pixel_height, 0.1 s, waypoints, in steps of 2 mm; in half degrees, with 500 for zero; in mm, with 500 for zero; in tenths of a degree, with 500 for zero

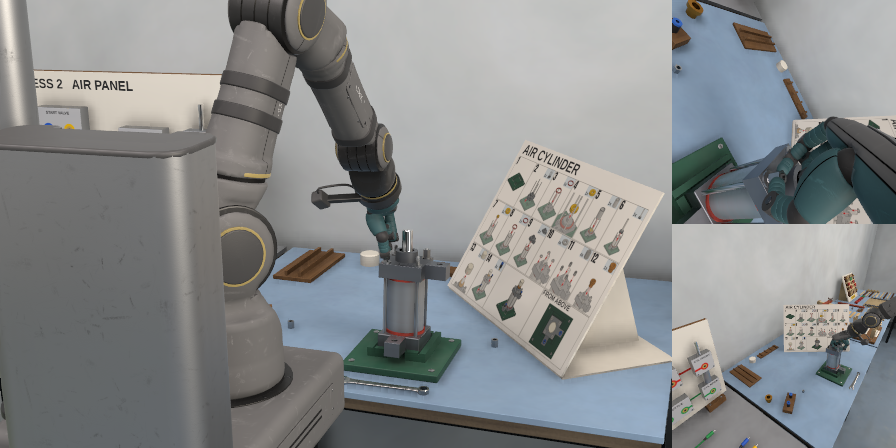R 68 452 1400, 17 98 -4, 16 1 99, 0, tips 15 29 92, 16 46 93, 6 38 52. Base. Camera 1414, -1 27 96, 100 2 0

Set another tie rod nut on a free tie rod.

R385259479500529500499t504524481i506476477m500500500 B500500500
